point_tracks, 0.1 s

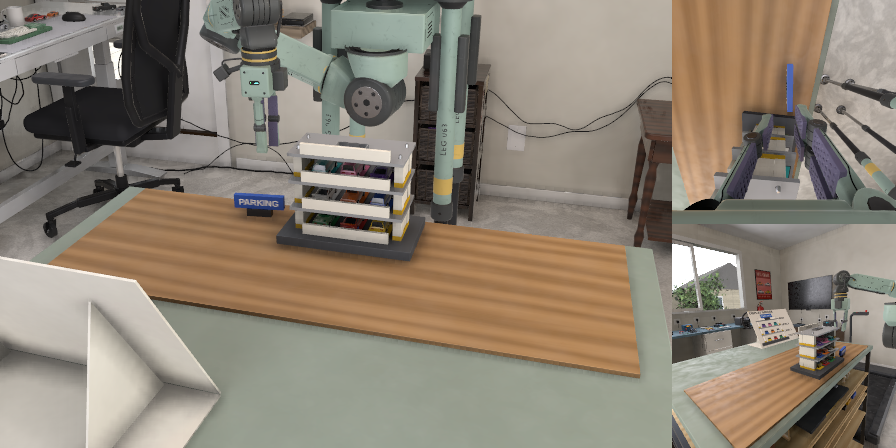R -134 -158 1382, 2 90 44, 17 -44 88, 28. Base. Camera 646, -1 -90 -45
0: (259.6, 75.8, 1.328)
1: (260.2, 143.2, 1.361)
2: (266.7, 134.6, 1.403)
base: (0.000, 0.000, 0.000)

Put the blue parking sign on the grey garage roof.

0: (253.5, 101.1, 1.364)
1: (254.0, 166.1, 1.397)
2: (260.2, 157.0, 1.439)
